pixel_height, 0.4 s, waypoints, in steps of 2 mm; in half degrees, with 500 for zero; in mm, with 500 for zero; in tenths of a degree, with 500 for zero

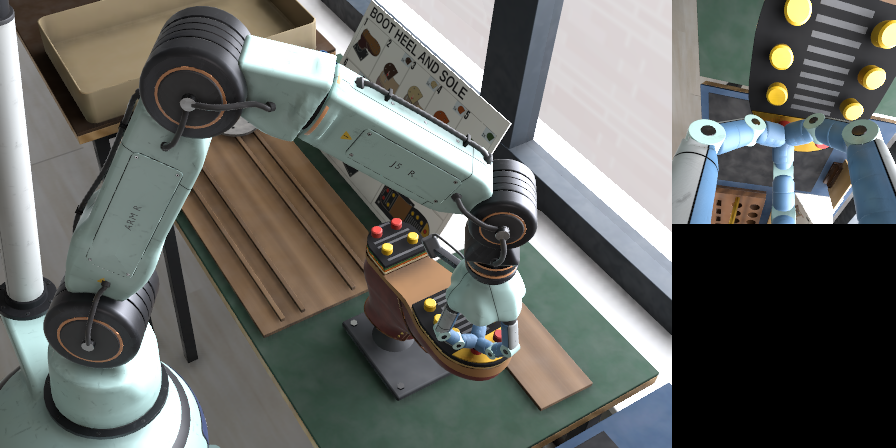R 185 908 669, 1 100 0, 97 -1 23, 0, tips 0 -6 133, 6 4 134, -7 3 134. Base. Camera 1947, 0 72 70, 100 -1 0

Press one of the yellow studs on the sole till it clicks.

R453334515500500500500t500507495i489493491m512494491 B500500500
